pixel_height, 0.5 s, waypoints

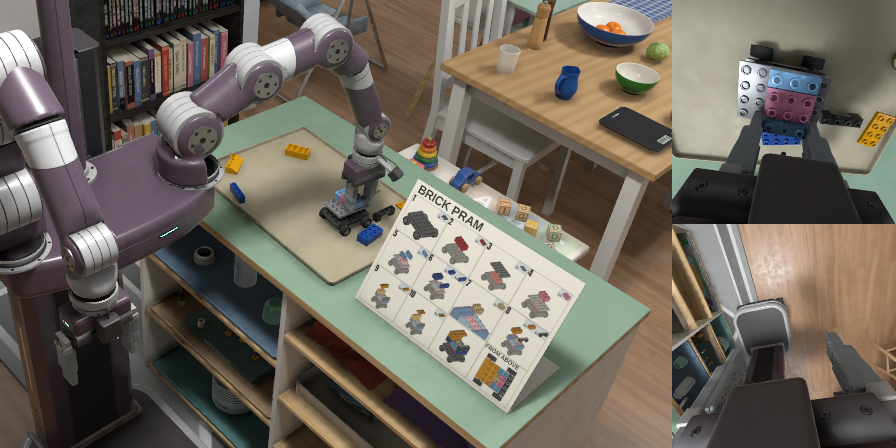R -258 1016 908, 0 100 0, -71 0 -70, 94. L 188 1200 1627, -1 100 1, 78 0 62, 46. Base. Camera 1283, 7 61 79, 99 -11 0

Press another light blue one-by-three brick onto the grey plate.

R100357267500500500500 L357204074499500500490 B500500500
